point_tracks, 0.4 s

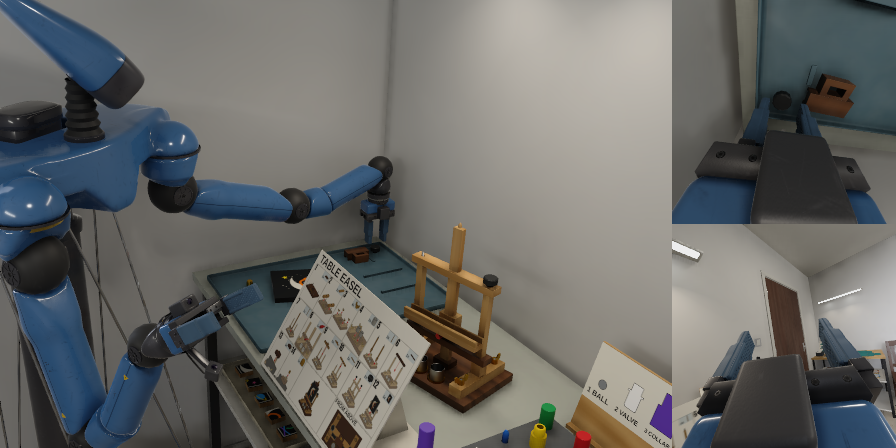R -156 126 1059, 72 -36 -60, -51 33 -80, 94. L 121 42 2154, -4 92 40, -89 15 -42, 40. Base. Camera 943, 3 -92 -40
0: (184.8, 328.2, 1.131)
1: (254.2, 291.6, 1.104)
2: (206.8, 323.5, 1.013)
10: (377.0, 200.3, 2.106)
11: (365.9, 238.2, 2.141)
12: (383.0, 235.1, 2.167)
base: (0.000, 0.000, 0.000)

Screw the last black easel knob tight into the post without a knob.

0: (184.8, 328.2, 1.131)
1: (254.2, 291.7, 1.104)
2: (206.8, 323.6, 1.013)
10: (376.6, 207.0, 2.118)
11: (365.8, 244.7, 2.152)
12: (382.9, 241.6, 2.177)
